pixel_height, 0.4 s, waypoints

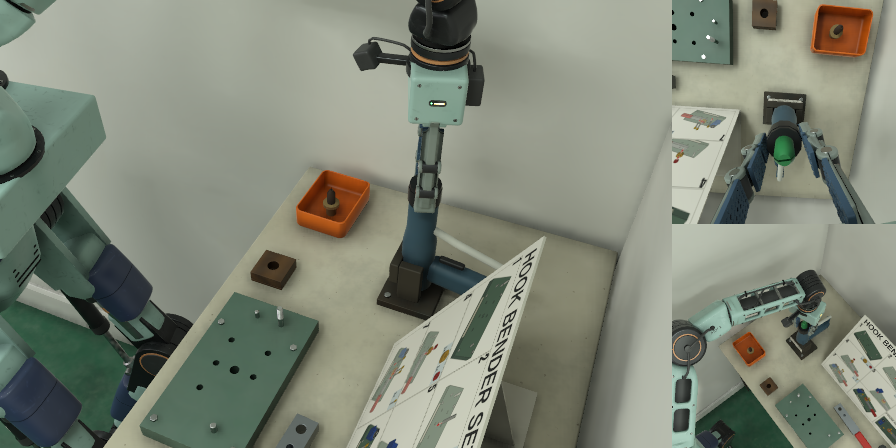R 110 592 696, 0 100 0, 8 0 100, 42. Base. Camera 791, 0 69 72, 100 0 0

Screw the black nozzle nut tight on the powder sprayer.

R425183199499502500537
